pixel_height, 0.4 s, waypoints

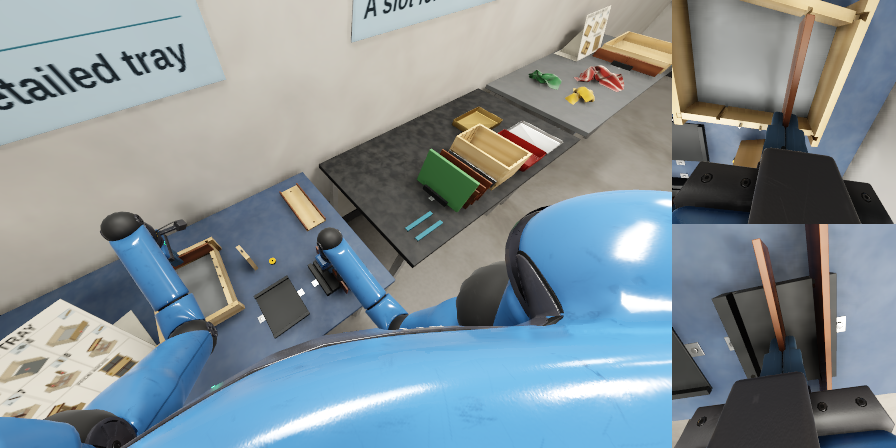R -19 809 317, 0 100 0, 82 0 57, 6. L -518 677 291, -5 100 5, -55 -7 83, 5. Base. Camera 855, 0 84 54, 100 0 0

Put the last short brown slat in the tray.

R330265069500500500495 L181258179500501500495 B500500499
